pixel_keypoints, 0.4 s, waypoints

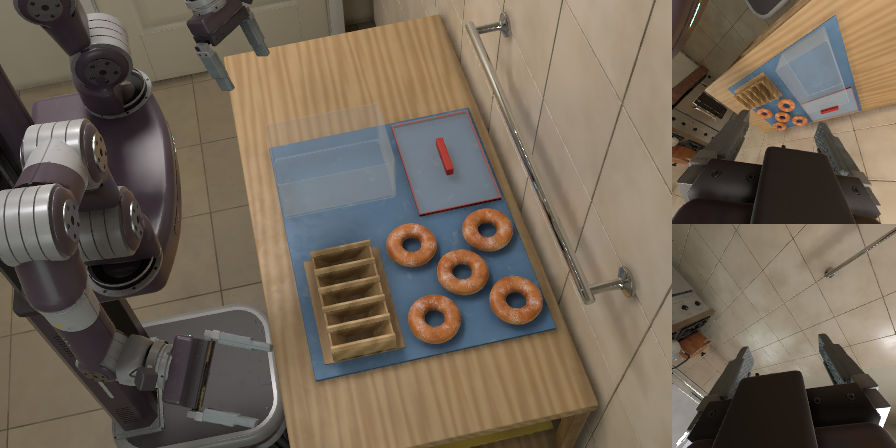R -112 224 1132, 98 17 -9, 18 -97 15, 94. L -165 -281 1442, 39 72 57, 55 -68 49, 94. Base. Camera 1392, -8 -56 -83

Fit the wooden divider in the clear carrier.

R346737538 L381212531 B500500500
